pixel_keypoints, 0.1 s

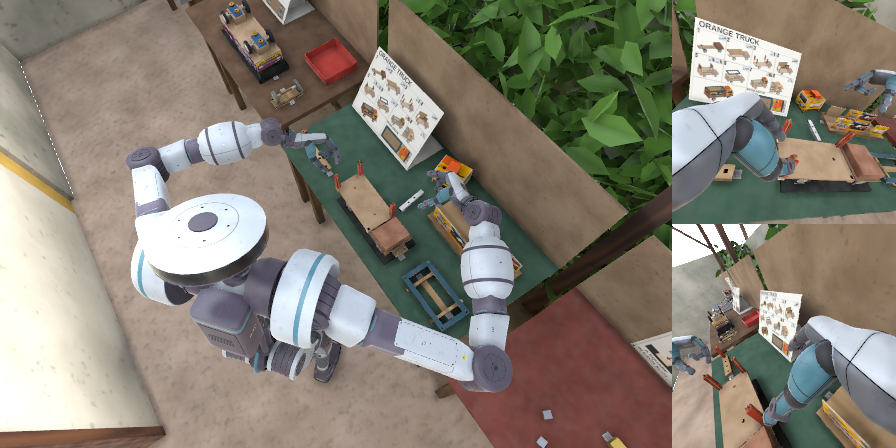R 317 -120 1493, -67 7 74, 30 -88 36, 79, tips 21 -10 153, 22 125 154, 8 54 93. L -20 -227 1627, 53 78 33, -74 62 -27, 21, tips 21 -30 153, 22 -87 155, 9 -54 93. Base. Camera 1574, -9 -41 -91

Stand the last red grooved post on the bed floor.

R620440500586467499593427502i500500500m500500500 L476365499489410501498398505t500500500i500500500m500500500 B500500500
